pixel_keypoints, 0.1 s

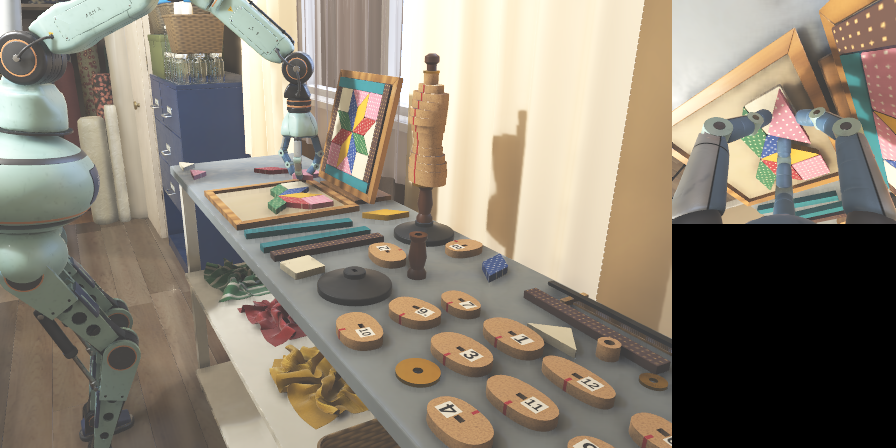R -89 -132 1397, 0 94 33, 83 18 -52, 32, tips 0 -24 146, 21 12 146, -21 12 146. Base. Camera 394, -1 -94 -33

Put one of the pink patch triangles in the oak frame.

R470358476464428476478432478t500502499i499499500m502499499
